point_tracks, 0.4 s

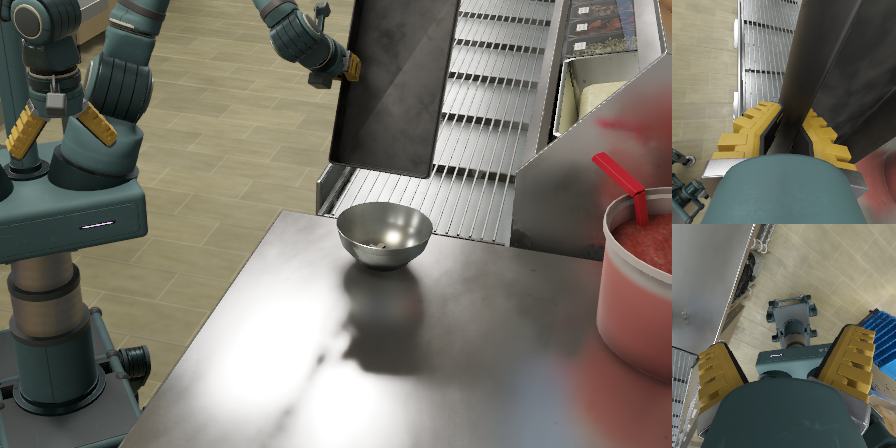R -385 -104 1261, -3 87 49, -90 19 -39, 87. L 19 -290 1695, 45 15 88, 87 11 -47, 2. Camera 885, 3 -87 -49
0: (52.5, 68.7, 1.202)
1: (100.9, 144.0, 1.282)
2: (23.6, 155.6, 1.240)
10: (315.1, 50.0, 1.589)
11: (350.1, 70.6, 1.689)
12: (339.9, 70.2, 1.700)

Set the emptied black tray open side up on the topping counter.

0: (52.2, 68.6, 1.202)
1: (100.6, 143.9, 1.282)
2: (23.4, 155.5, 1.240)
10: (329.6, 42.5, 1.659)
11: (359.6, 78.2, 1.751)
12: (350.5, 78.7, 1.760)
